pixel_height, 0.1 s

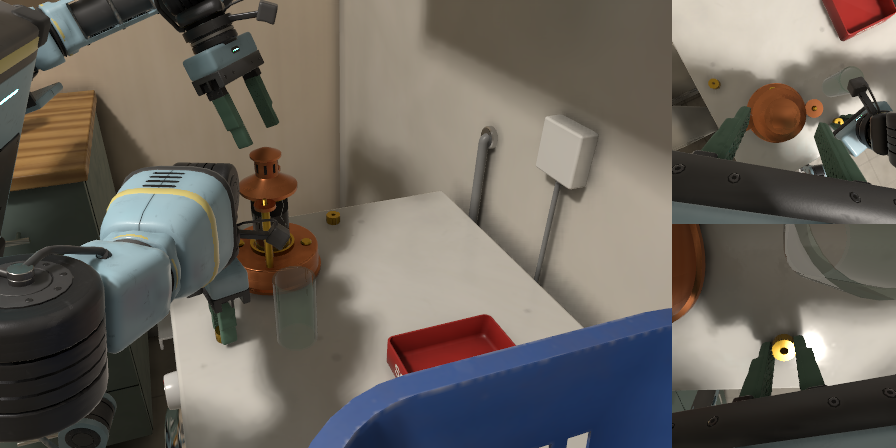R -156 519 575, 0 100 -1, 50 -1 -87, 23. L -114 297 742, 38 91 -15, -35 0 -94, 72. Base. Camera 537, 0 52 85, 100 1 0

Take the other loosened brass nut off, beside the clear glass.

R223328017500500500489 L256127240 B500500500
